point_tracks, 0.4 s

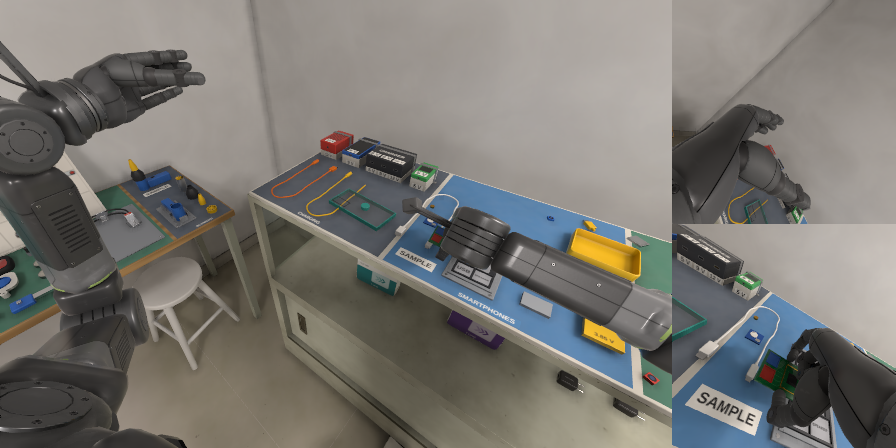R 244 40 605, 1 52 85, 58 -70 42, 27, tips 17 18 107, 16 77 108, 6 45 64, -10 41 58, -21 41 52. L -217 -227 405, 85 -34 40, 52 59 -62, 96, tips 15 12 123, 21 -106 124, 4 -106 125, -13 -107 122, -28 -104 102. Base. Head 22 40. Camera 467, 0 -76 -65
0: (468.9, 210.5, 0.503)
1: (442.2, 249.2, 0.595)
2: (451.0, 233.4, 0.615)
3: (0.017, 0.018, 0.107)
4: (0.016, 0.077, 0.108)
5: (0.006, 0.045, 0.064)
6: (-0.010, 0.041, 0.058)
7: (-0.021, 0.041, 0.052)
10: (86.9, 77.8, 0.357)
11: (194.5, 78.0, 0.369)
12: (179.3, 58.6, 0.441)
13: (0.015, 0.012, 0.123)
14: (0.021, -0.106, 0.124)
15: (0.004, -0.106, 0.125)
16: (-0.013, -0.107, 0.122)
17: (-0.028, -0.104, 0.102)
base: (0.000, 0.000, 0.000)
head: (0.384, 0.706)

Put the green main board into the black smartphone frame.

0: (502.9, 199.2, 0.531)
1: (476.8, 240.5, 0.617)
2: (481.7, 231.1, 0.633)
3: (0.016, 0.022, 0.106)
4: (0.017, 0.072, 0.107)
5: (0.006, 0.044, 0.064)
6: (-0.011, 0.042, 0.057)
10: (86.7, 78.1, 0.358)
11: (194.2, 78.1, 0.370)
12: (179.1, 58.9, 0.441)
